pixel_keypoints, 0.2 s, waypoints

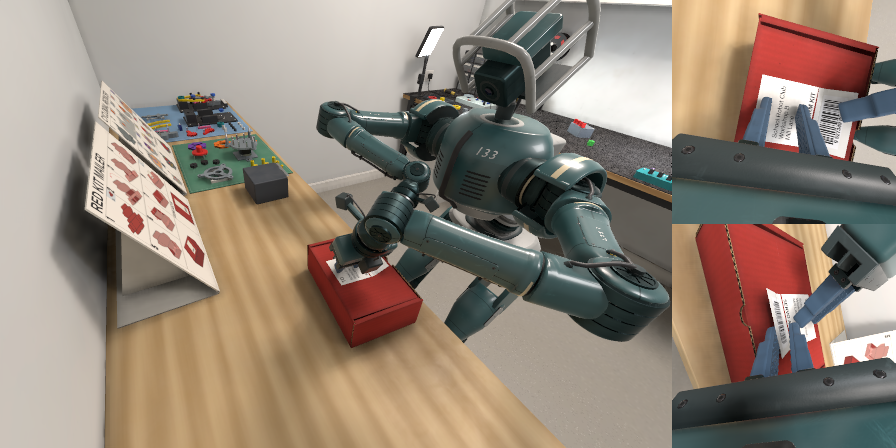R 84 56 683, -52 81 -28, -47 -54 -70, 14. L 25 84 645, -27 45 85, 90 -20 38, 30. Base. Camera 535, 5 -81 -59

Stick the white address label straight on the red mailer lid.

R562472500540542504534530498 L529534516522562516498573514 B500500500
